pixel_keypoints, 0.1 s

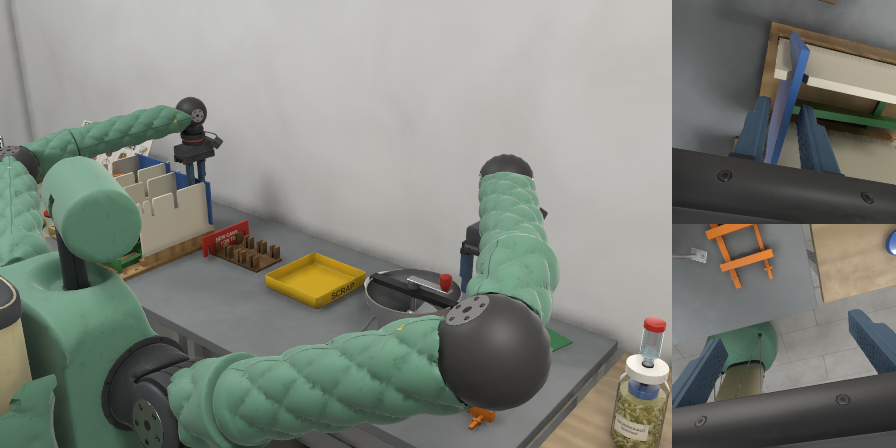R 275 123 1299, 1 92 39, 73 26 -63, 110. L -404 -119 2196, 1 92 38, -65 29 -70, 26. Base. Camera 1736, -1 -92 -39

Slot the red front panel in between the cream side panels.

R663510500 L358357492355420492367415493 B500500500
